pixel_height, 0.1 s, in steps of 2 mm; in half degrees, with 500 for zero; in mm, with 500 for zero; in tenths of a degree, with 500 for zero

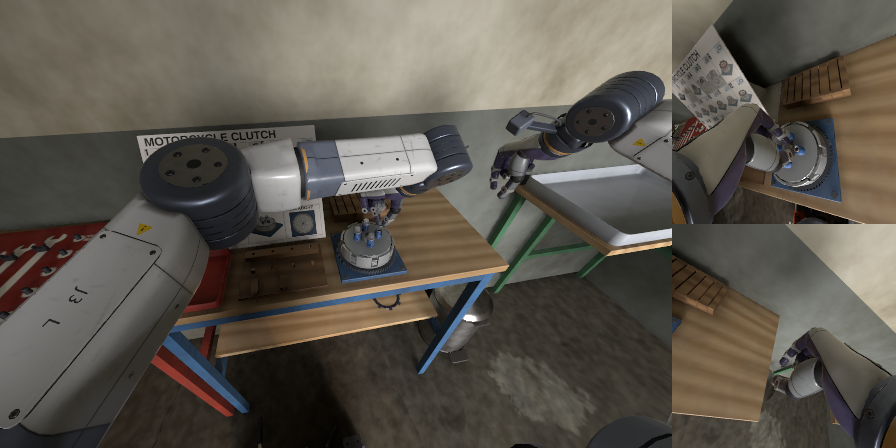R 367 285 454, 0 100 0, 3 0 100, 10, tips 15 29 124, 15 64 125, 6 44 74, -10 40 66, -21 39 60. L 105 350 423, 0 100 -1, 62 0 -79, 1, tips 16 -35 124, 16 -57 126, 6 -45 63, -10 -43 56, -22 -42 51. Base. Camera 1308, 0 65 76, 100 0 0

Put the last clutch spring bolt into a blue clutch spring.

R497187512500500500499t500500500i500500500m500500500r500500500l500500500 L379219478500500500499t502488496i502511496m500500500r500500500l500500500 B500500500
